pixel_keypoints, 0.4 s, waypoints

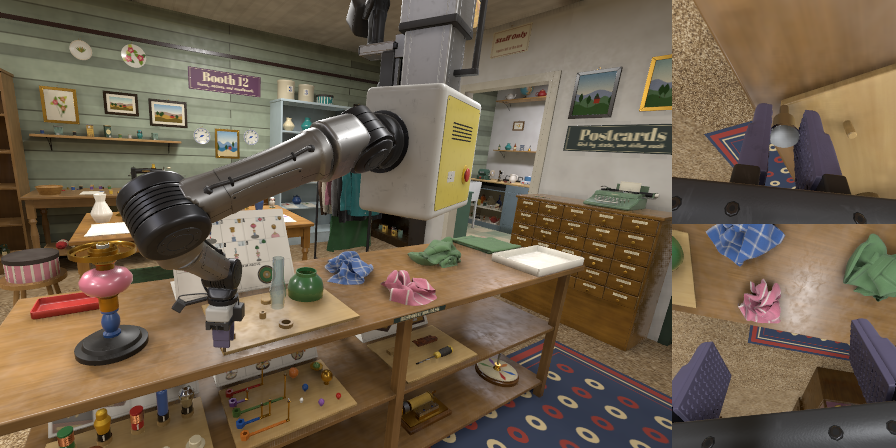R 190 -370 1353, -5 97 23, 58 -15 80, 94. L -277 283 820, -6 97 23, -1 -23 97, 21. Base. Camera 524, 6 -97 -23

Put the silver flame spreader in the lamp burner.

R548317500 L386585492388647488384658497 B500500500
